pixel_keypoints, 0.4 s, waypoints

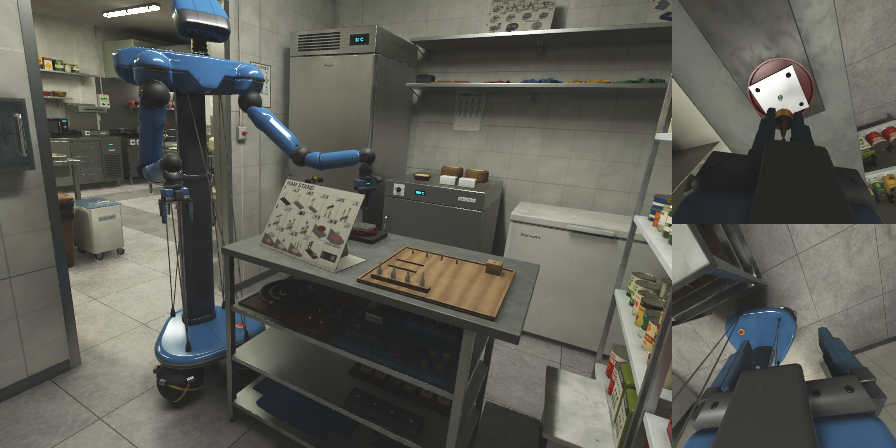R -639 -21 1550, 5 99 15, -71 14 -69, 94. L 131 -83 1757, -3 97 25, 92 -7 38, 25. Base. Camera 1383, 5 -96 -26

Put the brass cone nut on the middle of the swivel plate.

R339447500 L526448509526485507522486511 B500500500
